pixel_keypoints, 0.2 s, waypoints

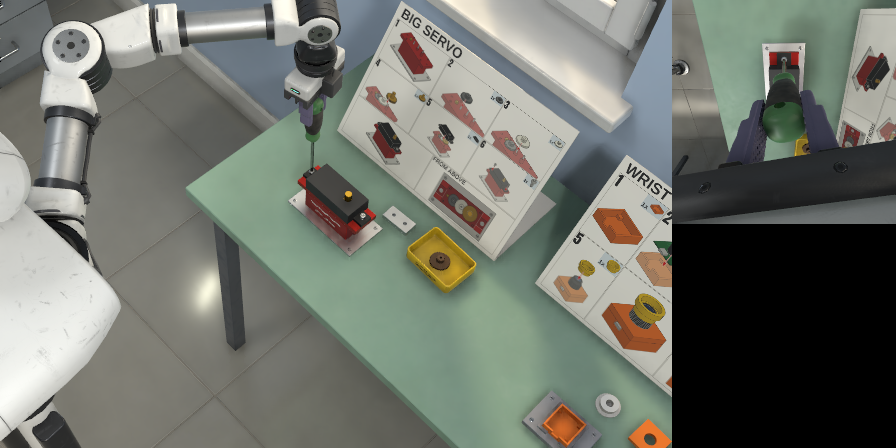R -39 -195 1600, -5 53 85, 55 -70 47, 31. Camera 1494, 5 -54 -84

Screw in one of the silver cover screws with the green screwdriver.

R479260502467337505488324498
